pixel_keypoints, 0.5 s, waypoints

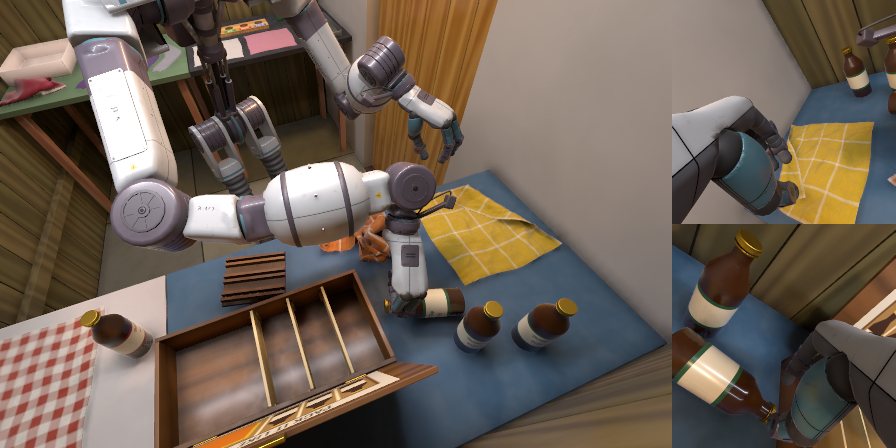R 130 157 664, -12 61 78, 5 79 -61, 26, tips 21 26 153, 23 90 155, 9 55 93. L 248 -177 780, 26 68 68, -84 -18 51, 26, tips 21 -35 153, 30 -81 155, 6 -81 154. Base. Camera 717, -6 -61 -79

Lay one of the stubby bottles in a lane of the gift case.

R573576545556603535558626543t500504500i500493500m500500500 L593329499587394500605395501t500500500i500500500m500500500 B500500500
